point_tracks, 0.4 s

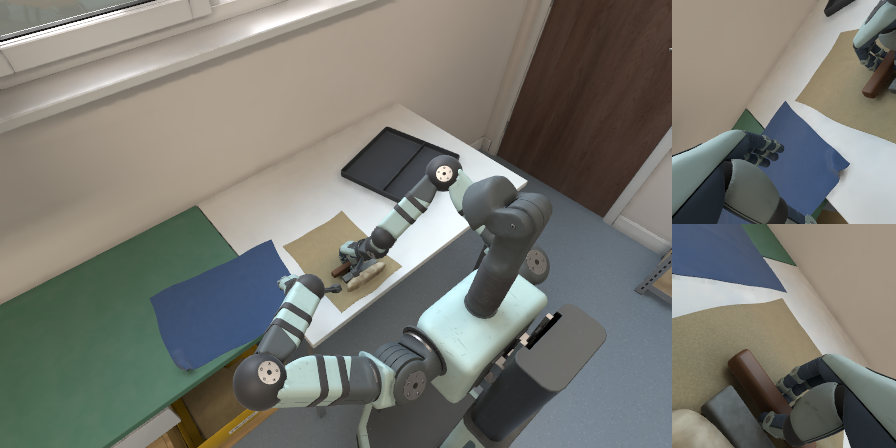R 40 131 1314, 0 65 76, -68 -55 48, 15, tips 14 23 105, 19 52 106, 4 51 105, -11 50 102. L -108 204 1116, 0 65 76, 51 65 -56, 81, tips 13 11 103, 18 -89 104, 3 -90 106, -11 -90 102. Base. Camera 1875, -1 -65 -76
0: (348.4, 240.3, 1.223)
1: (351.3, 266.6, 1.305)
2: (343.7, 260.0, 1.322)
3: (0.014, 0.023, 0.105)
4: (0.019, 0.052, 0.106)
5: (0.004, 0.051, 0.105)
6: (-0.011, 0.050, 0.102)
10: (292.5, 272.5, 1.025)
11: (304.5, 310.9, 1.088)
12: (287.9, 283.4, 1.145)
13: (0.013, 0.011, 0.103)
14: (0.018, -0.089, 0.104)
15: (0.003, -0.090, 0.106)
16: (-0.011, -0.090, 0.102)
base: (0.000, 0.000, 0.000)

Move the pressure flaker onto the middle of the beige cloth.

0: (348.5, 239.7, 1.221)
1: (351.4, 266.1, 1.303)
2: (343.7, 259.5, 1.320)
3: (0.014, 0.022, 0.105)
4: (0.019, 0.053, 0.106)
5: (0.004, 0.052, 0.105)
6: (-0.011, 0.051, 0.102)
10: (292.5, 272.5, 1.025)
11: (304.5, 310.8, 1.089)
12: (288.0, 283.3, 1.145)
14: (0.017, -0.090, 0.105)
